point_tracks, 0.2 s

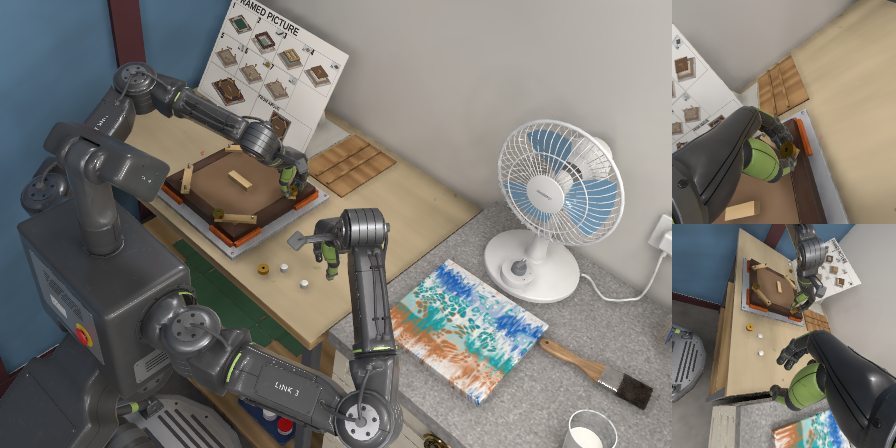R -17 76 1342, -8 71 70, -27 -69 67, 31, tips 15 24 124, 23 70 125, 6 70 125, -10 41 66, -21 39 59. L -104 -83 1683, -8 72 69, -58 54 -62, 17, tips 15 -31 124, 24 -65 125, 6 -62 125, -10 -43 56, -22 -42 51. Base. Camera 1191, 8 -71 -70
0: (330.5, 217.8, 1.258)
1: (329.4, 273.7, 1.325)
2: (322.2, 254.0, 1.359)
3: (0.015, 0.024, 0.124)
4: (0.023, 0.070, 0.125)
5: (0.006, 0.070, 0.125)
6: (-0.010, 0.041, 0.066)
7: (-0.021, 0.039, 0.059)
10: (292.7, 147.5, 1.600)
11: (286.0, 191.9, 1.672)
12: (295.7, 183.9, 1.695)
13: (0.015, -0.031, 0.124)
14: (0.024, -0.065, 0.125)
15: (0.006, -0.062, 0.125)
16: (-0.010, -0.043, 0.056)
17: (-0.022, -0.042, 0.051)
base: (0.000, 0.000, 0.000)

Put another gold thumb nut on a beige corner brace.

0: (330.4, 217.8, 1.259)
1: (329.4, 273.7, 1.326)
2: (322.2, 254.0, 1.360)
4: (0.024, 0.070, 0.125)
5: (0.006, 0.070, 0.126)
7: (-0.022, 0.039, 0.059)
10: (293.0, 147.9, 1.601)
11: (286.7, 189.4, 1.680)
12: (295.3, 186.9, 1.689)
13: (0.016, -0.042, 0.121)
14: (0.023, -0.059, 0.123)
15: (0.006, -0.058, 0.123)
16: (-0.010, -0.042, 0.056)
17: (-0.021, -0.041, 0.051)
